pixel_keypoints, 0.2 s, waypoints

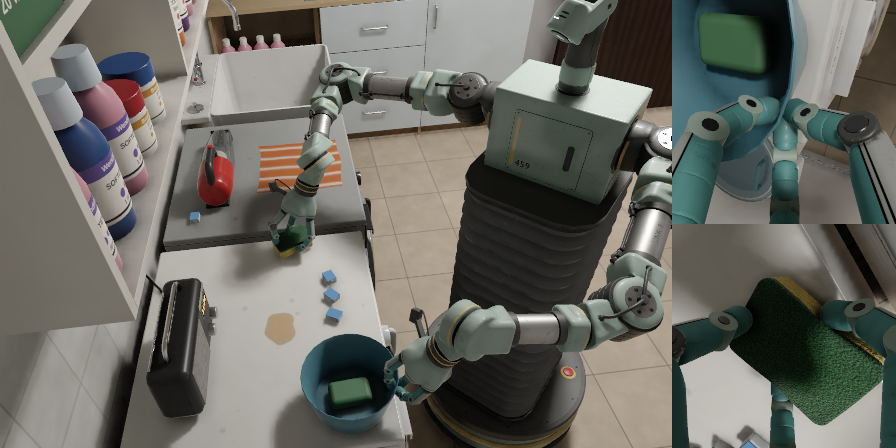R -127 40 1382, -33 82 47, 82 0 58, 56, tips 0 -33 147, 33 17 147, -34 18 147. L 119 307 993, -39 59 71, 69 -32 65, 1, tips 0 7 147, 8 -6 147, -7 -3 146. Camera 976, -5 -75 -66

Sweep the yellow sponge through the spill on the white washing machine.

R461458474438518477458517472t500500500i497500500m504499499 L593701500563736498559742502t500493496i487509492m510504495
